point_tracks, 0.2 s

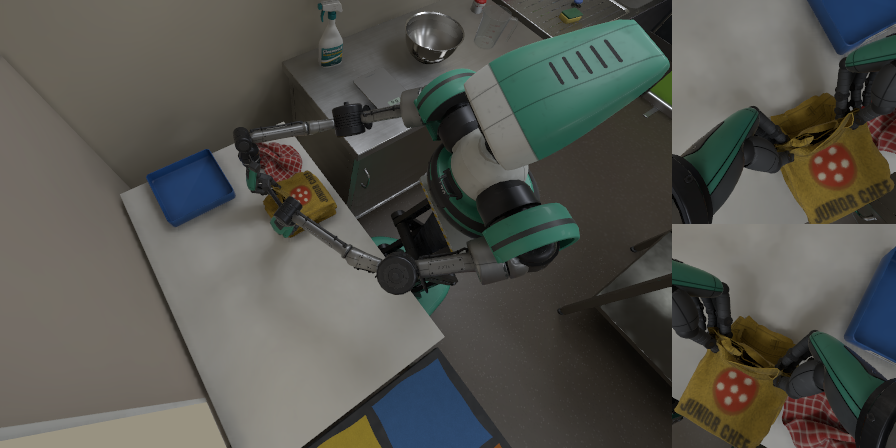R -212 -118 1140, 66 26 71, -64 69 34, 4, tips 14 33 125, 22 52 126, 4 52 126, -12 47 122, -28 49 109. L -151 -30 1102, 32 -22 92, 72 -57 -39, 1, tips 14 -34 125, 21 -51 126, 1 -50 126, -12 -47 122, -27 -49 109. Base. Camera 1916, 5 -43 -90
0: (244.7, 176.6, 1.055)
1: (276.1, 186.5, 1.136)
2: (272.1, 191.5, 1.144)
3: (0.014, 0.033, 0.125)
4: (0.022, 0.052, 0.126)
5: (0.004, 0.052, 0.126)
6: (-0.012, 0.047, 0.122)
7: (-0.028, 0.049, 0.109)
10: (272.6, 222.0, 0.991)
11: (292.4, 212.4, 1.098)
12: (288.2, 216.1, 1.106)
13: (0.014, -0.034, 0.125)
14: (0.021, -0.051, 0.126)
15: (0.001, -0.050, 0.126)
16: (-0.012, -0.047, 0.122)
17: (-0.027, -0.049, 0.109)
base: (0.000, 0.000, 0.000)

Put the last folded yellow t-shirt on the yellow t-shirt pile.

0: (244.7, 177.5, 1.061)
1: (275.6, 187.9, 1.142)
2: (272.3, 192.0, 1.149)
3: (0.020, 0.070, 0.109)
4: (0.019, 0.030, 0.116)
5: (0.004, 0.041, 0.121)
10: (272.4, 223.3, 0.997)
11: (292.0, 213.6, 1.103)
12: (288.1, 217.0, 1.111)
13: (0.020, -0.072, 0.108)
14: (0.019, -0.031, 0.117)
15: (0.005, -0.039, 0.120)
